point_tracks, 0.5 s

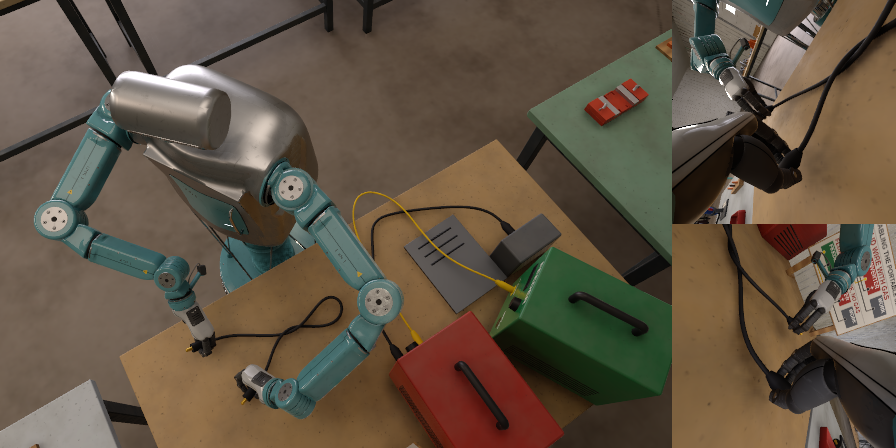R -353 307 1275, -23 66 72, 67 64 -37, 18, tips 15 36 124, 21 70 125, 4 68 124. L -210 417 1229, -29 59 75, 74 63 -22, 17, tips 16 -30 125, 20 -62 126, 4 -62 125. Base. Camera 1334, -1 -41 -91
0: (200.6, 317.0, 1.188)
1: (195.2, 335.5, 1.282)
2: (203.5, 346.2, 1.268)
3: (0.015, 0.036, 0.124)
4: (0.021, 0.070, 0.125)
5: (0.004, 0.068, 0.124)
10: (259.5, 371.4, 1.139)
11: (256.6, 394.3, 1.225)
12: (246.2, 383.7, 1.233)
13: (0.016, -0.030, 0.125)
14: (0.020, -0.062, 0.126)
15: (0.004, -0.062, 0.125)
base: (0.000, 0.000, 0.000)

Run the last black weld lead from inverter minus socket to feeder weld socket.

0: (201.2, 322.3, 1.216)
1: (197.5, 342.1, 1.307)
2: (202.3, 348.4, 1.298)
3: (0.015, 0.053, 0.118)
4: (0.021, 0.058, 0.122)
5: (0.005, 0.062, 0.123)
10: (259.0, 374.6, 1.162)
11: (254.3, 395.0, 1.249)
12: (248.0, 388.6, 1.255)
13: (0.016, -0.053, 0.117)
14: (0.020, -0.046, 0.120)
15: (0.005, -0.056, 0.122)
